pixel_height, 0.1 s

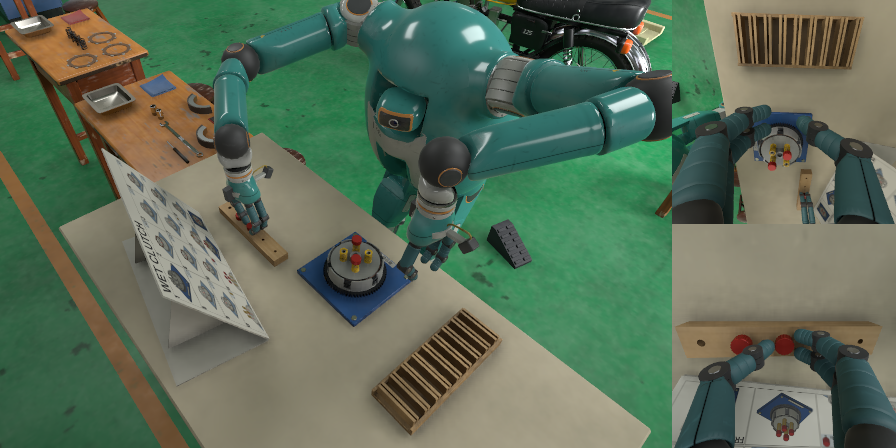R -195 808 771, 5 100 -3, 71 -6 -70, 21, tips 0 -19 145, 12 19 146, -12 19 147. L 160 643 511, 1 100 0, -76 1 -65, 27, tips 0 23 145, 12 -22 146, -12 -22 146. Base. Camera 848, 1 72 69, 100 -1 0

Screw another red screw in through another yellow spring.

R250224036500500499493t500503500i500496500m500495500 L421266205500500500501t500501500i500499500m500500500 B500500500
